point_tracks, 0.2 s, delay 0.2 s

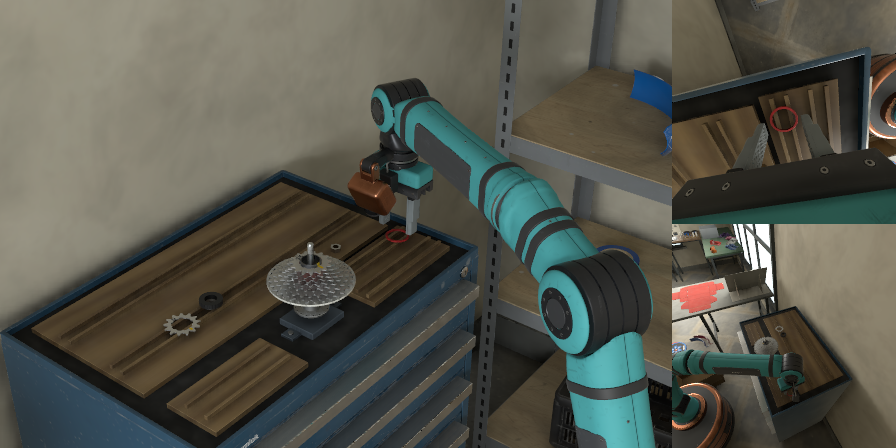R 109 -5 1970, 0 85 52, 78 33 -54, 48. Camera 1073, -1 -85 -52
0: (398.6, 160.2, 1.907)
1: (381.5, 214.2, 1.988)
2: (412.6, 226.7, 1.952)

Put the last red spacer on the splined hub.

0: (398.3, 171.3, 1.919)
1: (381.3, 224.7, 2.000)
2: (412.3, 237.1, 1.963)
